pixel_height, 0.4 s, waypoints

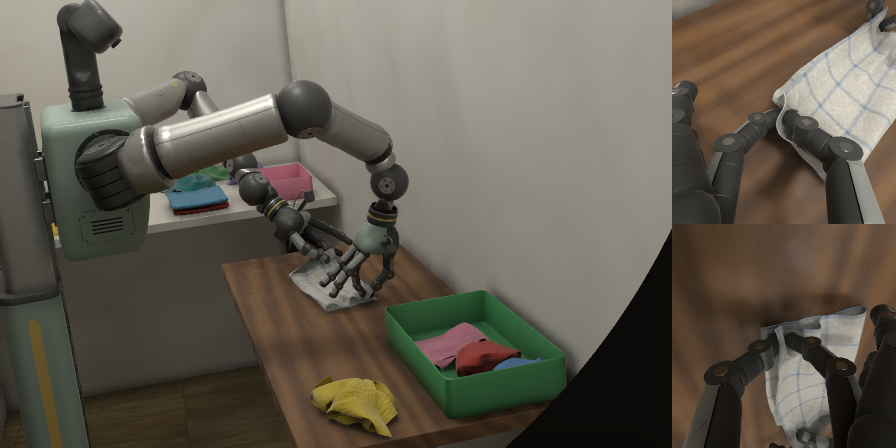R 3 657 1791, -27 96 4, -91 -24 -33, 0, tips 0 -9 146, 23 81 143, 0 8 148, -23 88 141. L -84 646 2000, 65 64 -40, -48 -6 -87, 0, tips 0 7 145, 23 -82 143, 0 -7 149, -23 -90 139. Base. Camera 686, -3 27 96, 100 9 0

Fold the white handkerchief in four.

R368286031500500499502t500499498i500520486m500502499r500513491 L326254042498498502500t500503500i500479485m500500497r500488490 B500500500
